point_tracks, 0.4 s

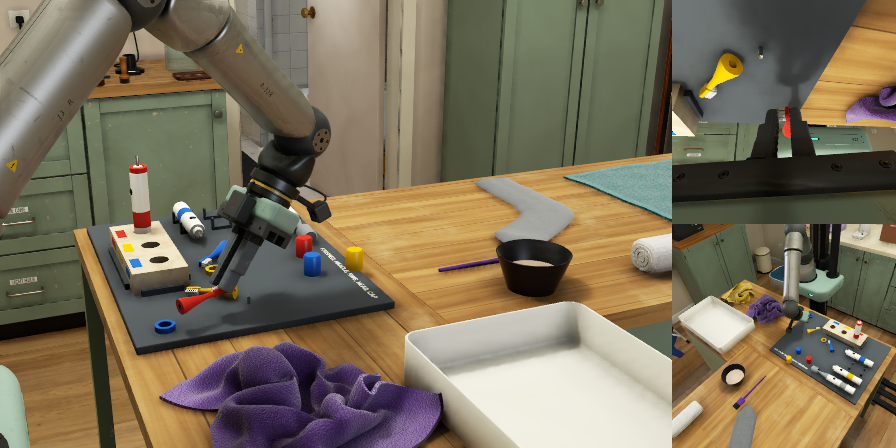R -148 75 1145, -46 88 -6, 62 27 -74, 12. Base. Camera 524, 0 -94 -34
0: (265.4, 199.5, 1.153)
1: (217.0, 275.6, 1.157)
2: (229.3, 283.1, 1.134)
base: (0.000, 0.000, 0.000)

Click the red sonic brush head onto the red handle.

0: (235.3, 156.1, 1.150)
1: (207.9, 241.4, 1.161)
2: (218.0, 244.9, 1.149)
